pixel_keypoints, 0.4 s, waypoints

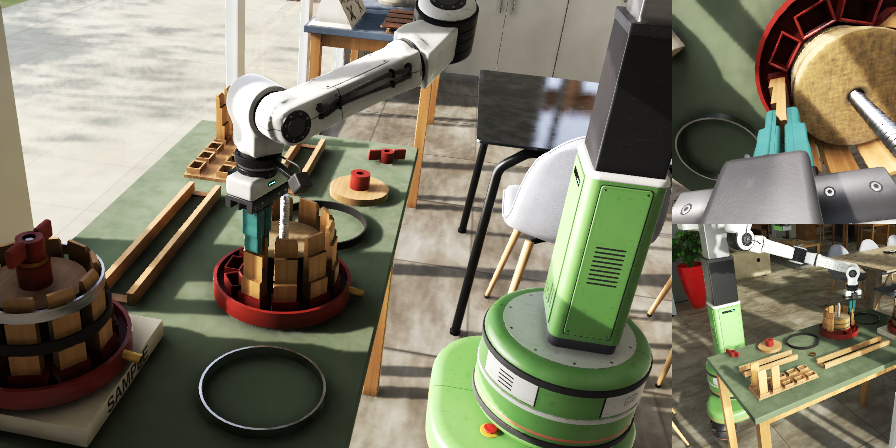R -124 27 1127, -7 88 47, 50 -37 78, 8. Base. Camera 692, 7 -88 -47

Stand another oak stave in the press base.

R422419500413532495428516504 B500500500
